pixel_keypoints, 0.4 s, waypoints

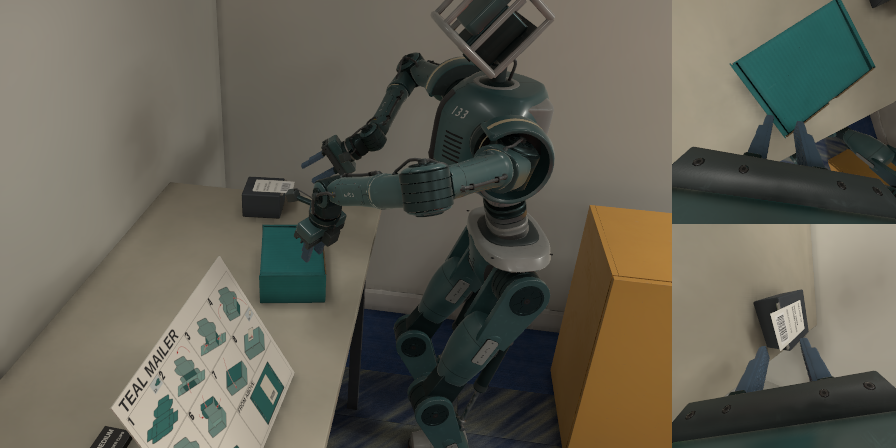R -72 -149 2006, -84 44 31, -53 -75 -40, 44. L -54 65 1604, -21 63 75, 70 -43 56, 30. Base. Camera 986, 3 -87 -49

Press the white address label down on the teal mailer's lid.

R496418515463451510455427511 L486491500
